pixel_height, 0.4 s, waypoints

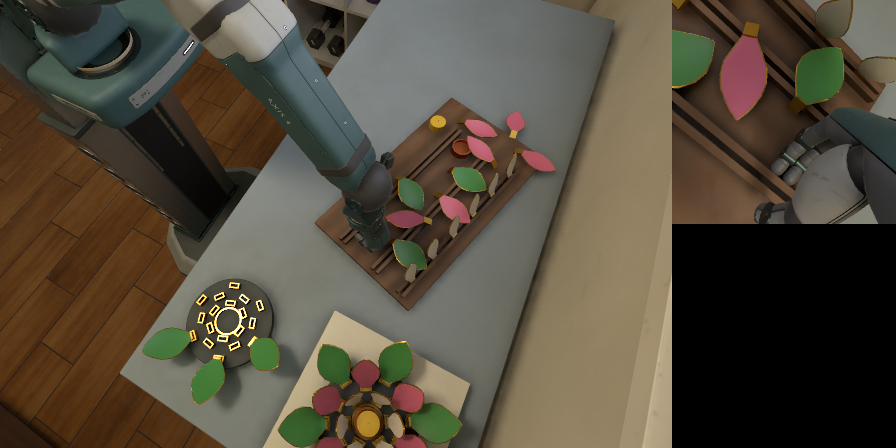R 16 672 277, -41 80 43, 55 59 -59, 30, tips 15 25 124, 21 69 125, 4 70 125. Base. Camera 710, -4 92 39, 100 4 0

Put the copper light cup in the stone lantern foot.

R336208037500510500499t500500500i500501500m500498500 B500500500
